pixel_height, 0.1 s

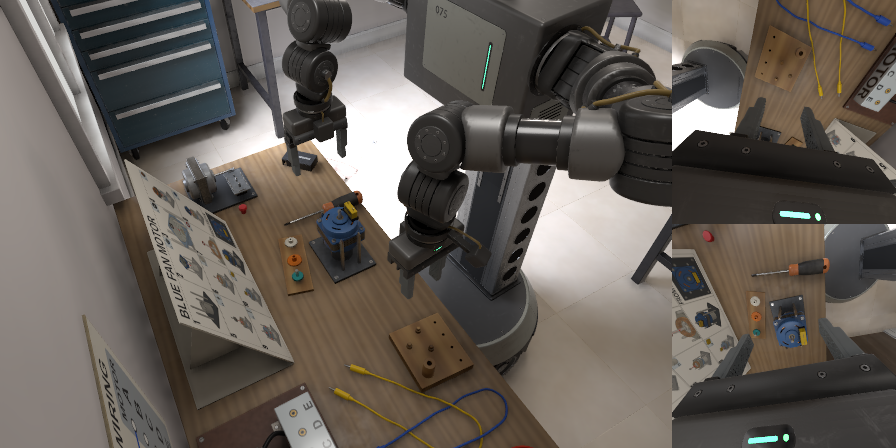R -67 663 787, 0 100 0, 87 0 49, 92. L 106 684 496, 0 100 0, -82 0 -57, 50. Base. Camera 895, -4 74 68, 100 5 0

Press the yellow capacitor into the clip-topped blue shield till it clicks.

done
